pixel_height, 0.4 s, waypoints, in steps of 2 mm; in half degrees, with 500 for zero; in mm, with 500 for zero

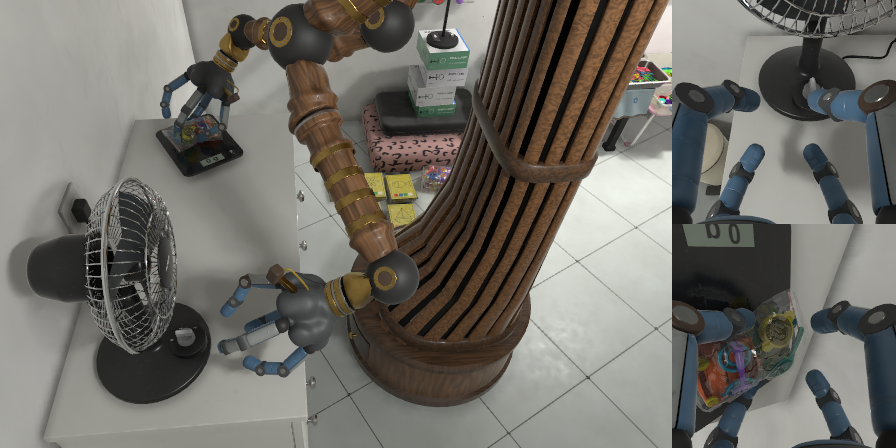R -390 821 1100, -59 70 -41, -81 -50 31, 82, tips 0 -52 179, 49 0 179, 0 49 179, -51 1 179. L -155 770 447, -86 50 -7, -41 -61 68, 72, tips 0 46 179, 45 0 179, 0 -45 179, -45 0 179. Camera 1671, 0 74 67, 100 -1 0

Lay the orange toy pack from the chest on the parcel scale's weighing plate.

R179120432500500500598t500451500i549500500m500549500r451499499 L241334450500500500501t500500499i500500500m500499501r500500500
